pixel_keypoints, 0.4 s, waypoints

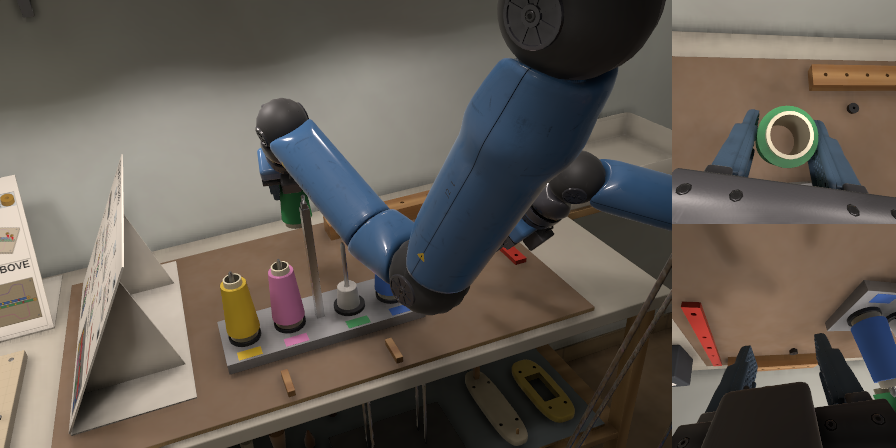R 268 38 1019, -31 47 83, -77 39 -51, 60. L -79 -64 1074, 0 37 93, 99 -14 6, 49. Base. Camera 694, -10 -86 -51

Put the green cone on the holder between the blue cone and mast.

R695481499 L484379414503429423468436423 B500501500
